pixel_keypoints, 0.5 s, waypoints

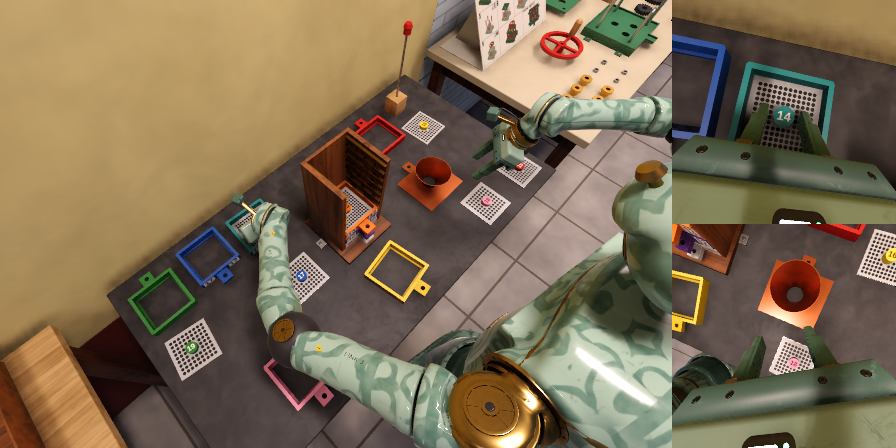R 367 -153 911, -40 37 84, 19 -86 47, 54. L -225 1 988, -38 2 92, 74 -58 32, 42. Base. Camera 895, -1 -47 -88

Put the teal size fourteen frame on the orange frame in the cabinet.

R678371500640428500640394500 L427493480429483484407507479 B500500500
